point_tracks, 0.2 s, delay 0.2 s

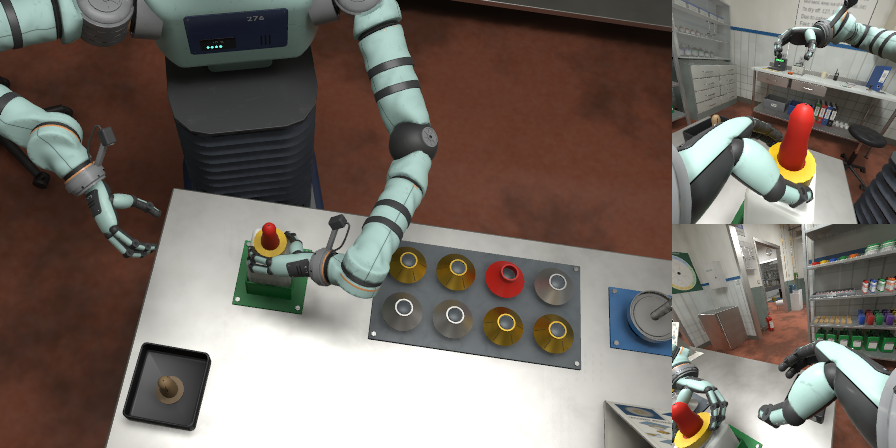R -300 10 1188, 77 31 56, -5 90 -43, 48, tips 12 9 104, 18 69 105, 3 70 105. L -119 37 1323, -42 -41 81, 87 -42 25, 58, tips 13 -4 104, 17 -74 105, 3 -75 105. Camera 2186, 5 -43 -90
0: (79.8, 205.2, 1.120)
1: (154.1, 210.2, 1.202)
2: (147.5, 248.2, 1.173)
3: (0.012, 0.009, 0.104)
4: (0.018, 0.069, 0.105)
5: (0.003, 0.070, 0.105)
10: (294.7, 274.3, 1.226)
11: (288.8, 234.1, 1.332)
12: (250.1, 252.4, 1.313)
13: (0.013, -0.004, 0.104)
14: (0.017, -0.074, 0.105)
15: (0.003, -0.075, 0.105)

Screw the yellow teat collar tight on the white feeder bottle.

0: (79.7, 205.2, 1.120)
1: (154.1, 210.2, 1.202)
2: (147.5, 248.3, 1.173)
4: (0.018, 0.070, 0.105)
10: (317.1, 256.0, 1.244)
11: (283.7, 224.4, 1.341)
12: (256.2, 262.9, 1.307)
13: (0.013, 0.003, 0.104)
14: (0.017, -0.080, 0.105)
15: (0.003, -0.081, 0.105)
